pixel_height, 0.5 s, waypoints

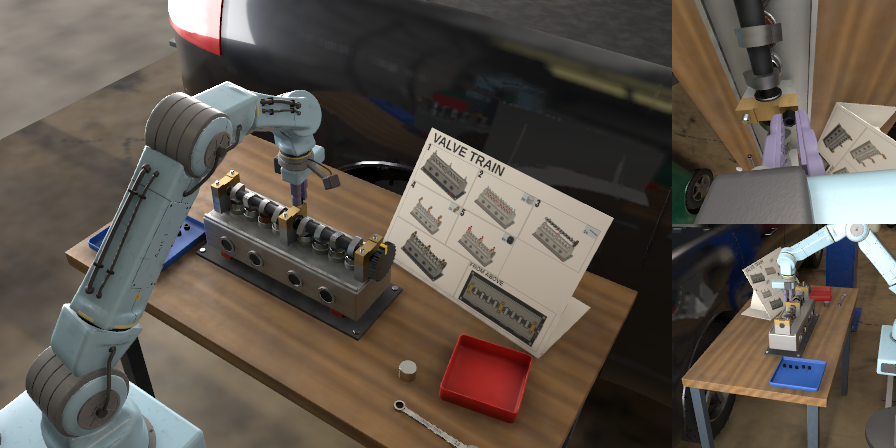R -78 837 1082, 0 100 0, 48 0 88, 12. Base. Camera 1030, 0 64 77, 100 0 0

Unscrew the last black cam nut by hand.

R298198193500458500488 B500500500
